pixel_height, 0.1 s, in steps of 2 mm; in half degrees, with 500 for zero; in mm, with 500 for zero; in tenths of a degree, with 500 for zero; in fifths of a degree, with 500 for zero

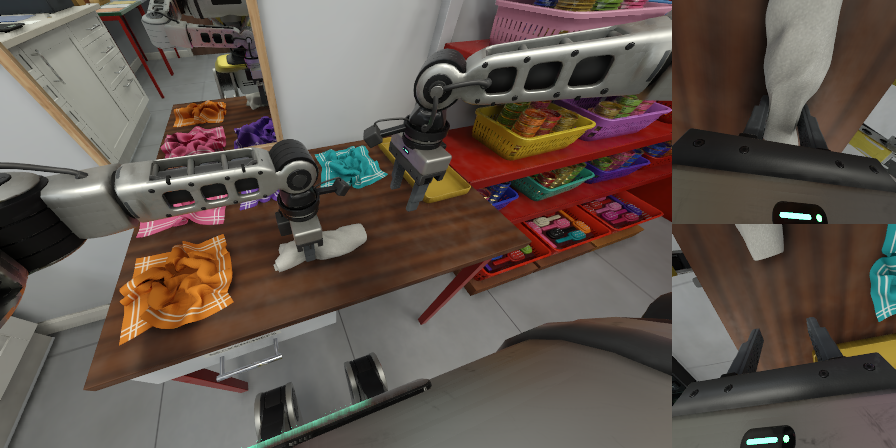R 141 318 347, 0 100 1, -31 -1 95, 59. L -61 404 271, 1 100 0, 32 0 -95, 35. Base. Head -17 50. Camera 1161, 0 77 64, 100 0 0

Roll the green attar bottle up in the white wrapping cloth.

R403193421 L307249377500500500495 B500500500
